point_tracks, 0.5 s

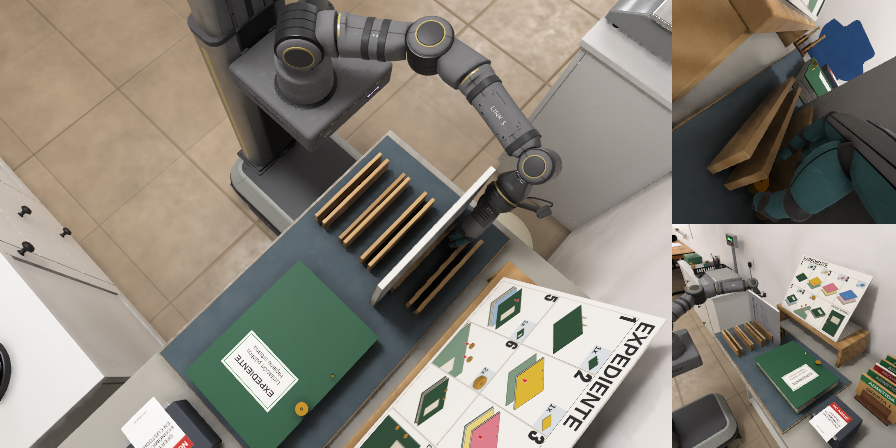R 256 24 983, -21 27 94, -71 62 -34, 25, tips 13 13 104, 13 65 106, 5 37 62. Base. Camera 1833, 0 -30 -95
0: (488.0, 217.9, 0.870)
1: (465.3, 227.7, 0.990)
2: (451.7, 241.2, 0.975)
3: (0.013, 0.013, 0.104)
4: (0.013, 0.065, 0.106)
5: (0.005, 0.037, 0.062)
base: (0.000, 0.000, 0.000)

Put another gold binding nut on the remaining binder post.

0: (483.4, 221.0, 0.891)
1: (461.8, 230.2, 1.011)
2: (448.3, 243.6, 0.996)
3: (0.013, 0.013, 0.105)
